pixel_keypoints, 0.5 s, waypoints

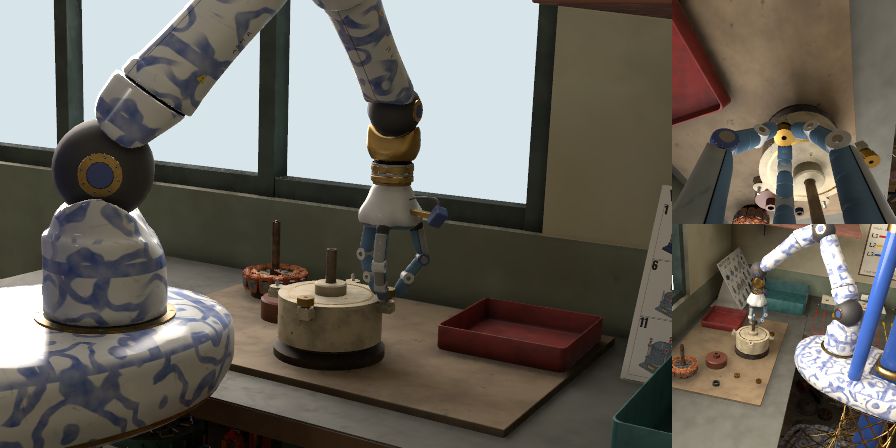R 73 89 1418, -3 98 18, -98 1 -21, 19, tips 0 -17 146, 14 10 147, -15 10 146. Base. Camera 473, 3 -98 -19

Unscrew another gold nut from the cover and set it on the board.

R555463500565587501536588500t500499500i501500500m498501500 B500500500
